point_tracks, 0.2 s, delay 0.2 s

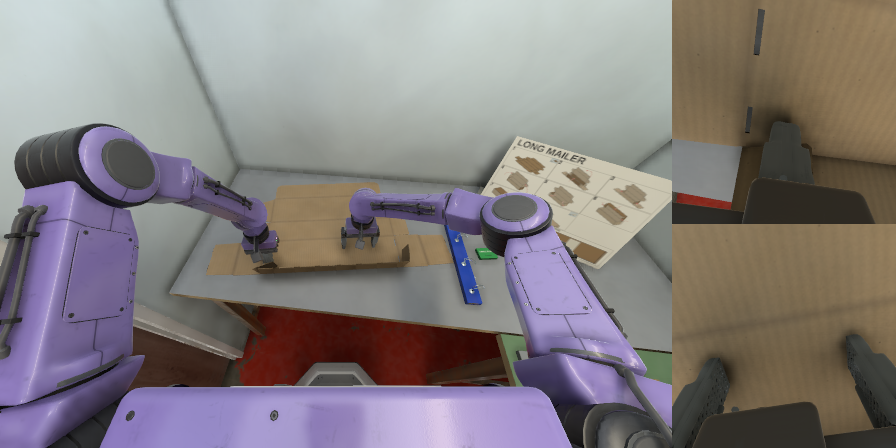R 80 69 793, 0 60 80, 100 -4 3, 94. L -218 125 736, 6 73 69, 100 -8 0, 0. Base. Head 0 53. Camera 686, 0 -61 -80
0: (360.6, 221.8, 0.697)
1: (341.5, 243.2, 0.791)
2: (373.4, 241.7, 0.794)
10: (257.7, 236.1, 0.653)
11: (271.7, 260.9, 0.736)
12: (265.6, 261.4, 0.736)
base: (0.000, 0.000, 0.000)
head: (-0.001, 0.921)

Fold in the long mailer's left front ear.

0: (360.8, 223.2, 0.703)
1: (341.6, 244.2, 0.796)
2: (373.3, 242.8, 0.800)
10: (257.9, 235.9, 0.654)
11: (271.7, 260.8, 0.736)
12: (265.6, 261.3, 0.736)
